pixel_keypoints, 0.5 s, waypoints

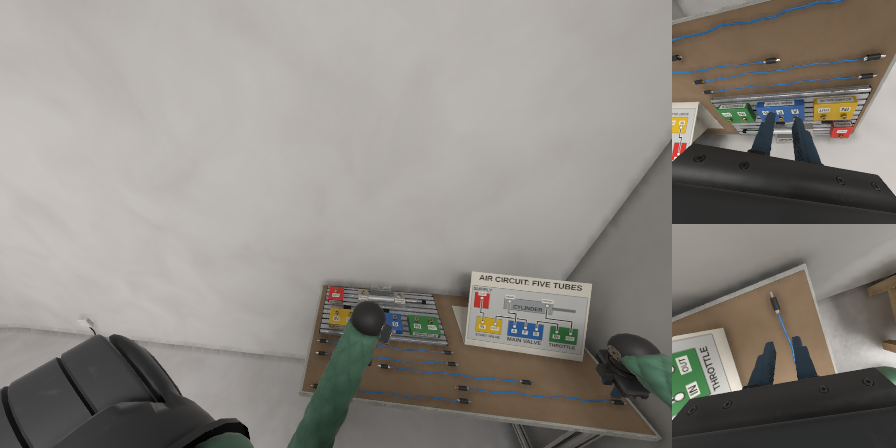R 856 509 695, 32 82 48, -21 56 -80, 24. L 125 359 733, 21 57 80, -88 -25 40, 25. Base. Camera 907, -1 -85 -53

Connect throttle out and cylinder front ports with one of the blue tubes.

R789718520774735516787759514 L534651500 B500500500
